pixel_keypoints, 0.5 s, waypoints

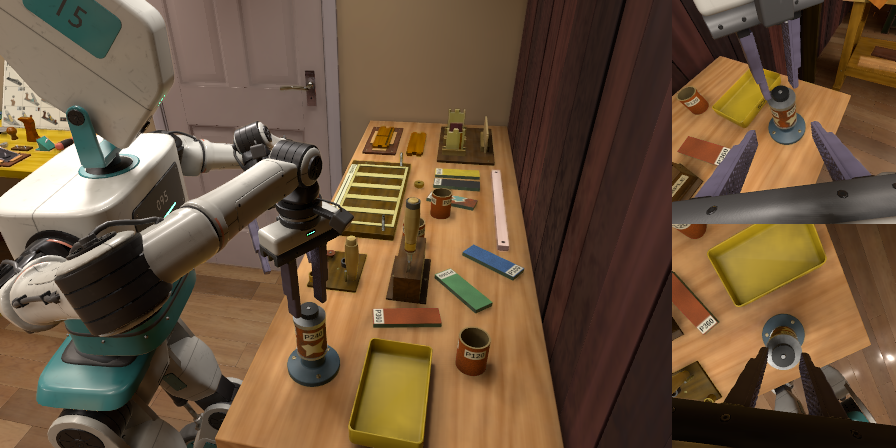R -49 133 820, 4 85 53, -75 38 -55, 44. L -89 70 900, 30 92 -23, -93 23 -29, 76. Base. Camera 705, -4 -85 -53

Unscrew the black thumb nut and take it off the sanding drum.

R467539509490618494453628523 L435467500428564500476544500 B500500500
